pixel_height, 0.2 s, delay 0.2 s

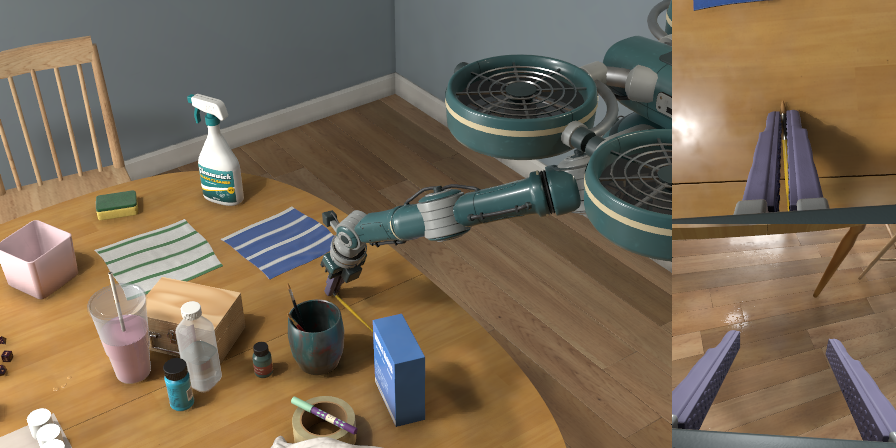R 444 1113 1703, -71 70 -4, -17 -12 98, 80. L -73 1239 1555, -24 90 37, 84 0 54, 5. Camera 1255, -3 57 82, 100 5 0

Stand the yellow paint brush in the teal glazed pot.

R574186142 L331283027500500500495
